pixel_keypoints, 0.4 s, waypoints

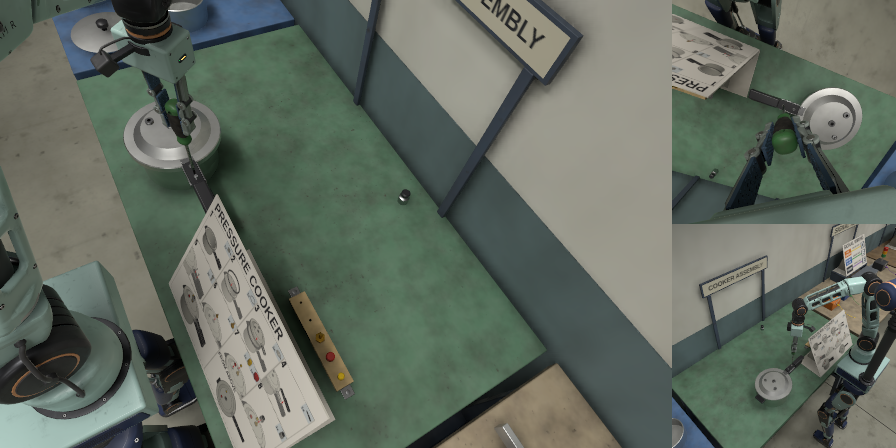R -289 -192 756, -11 49 86, -90 -41 12, 30. Base. Camera 1767, 10 -49 -86

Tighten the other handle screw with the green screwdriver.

R326264506351351506333338504 B500500500
